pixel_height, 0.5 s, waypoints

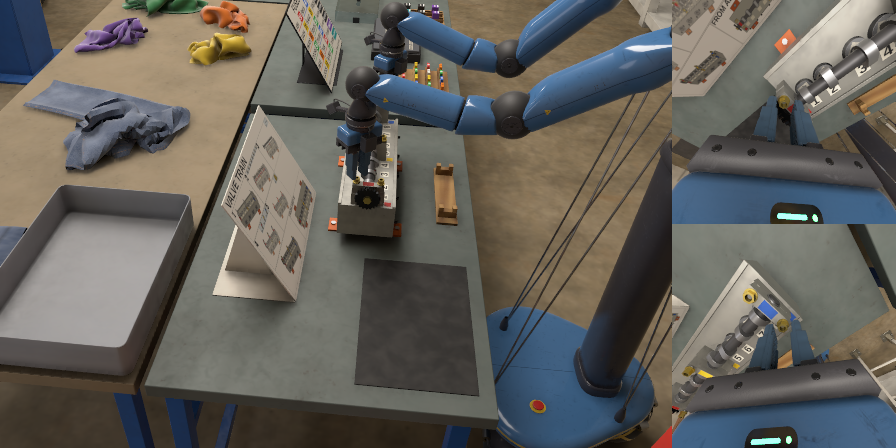R 176 852 1642, 0 100 0, 63 0 78, 22. L 80 849 1249, 0 100 0, 84 0 55, 22. Base. Camera 1057, 2 63 78, 100 -4 0

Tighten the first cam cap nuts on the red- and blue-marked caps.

R386094205500496500500 L356171205500499500500 B500500500
